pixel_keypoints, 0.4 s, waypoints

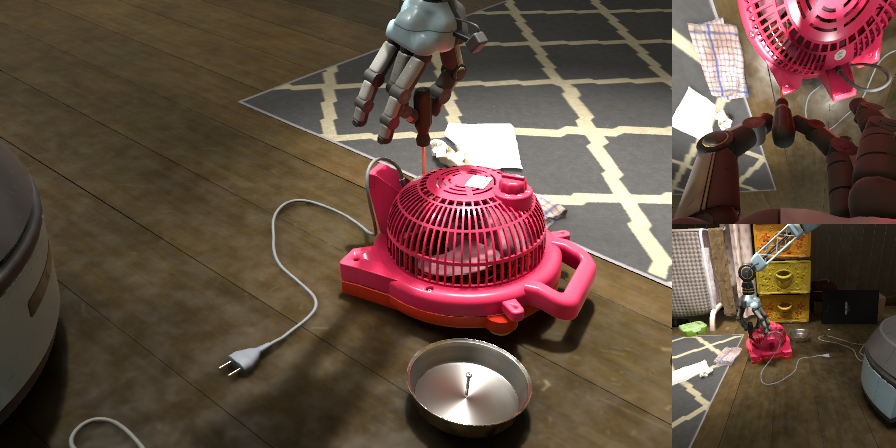R 131 -180 1204, -3 81 59, -81 32 -49, 19, tips 0 -24 175, 30 94 176, 0 18 177, -30 94 176. Camera 707, 1 -85 -53

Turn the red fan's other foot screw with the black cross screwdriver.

R585213500591322493575324509t500513496i500500500m500477491r500500500
